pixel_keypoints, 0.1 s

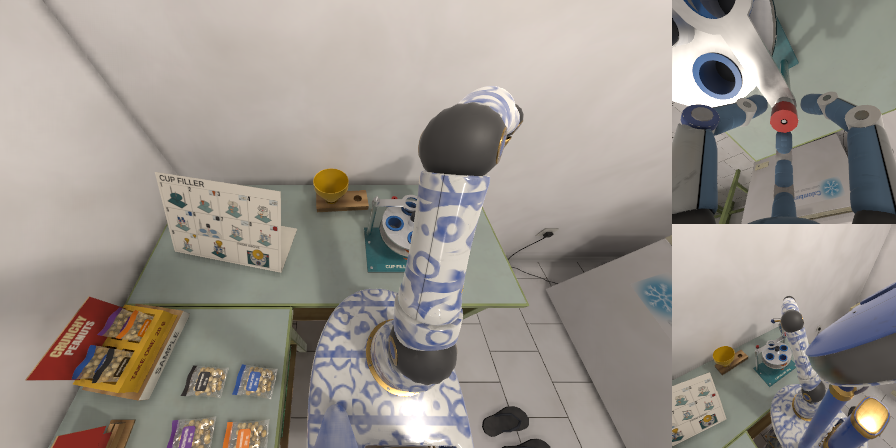R 365 -86 704, -1 56 83, 86 -42 30, 37, tips 0 -26 146, 23 13 146, -23 13 146. Base. Camera 758, 0 -57 -82

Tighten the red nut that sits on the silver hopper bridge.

R633413500613465495615450504t500500500i500500500m500500500 B500500500
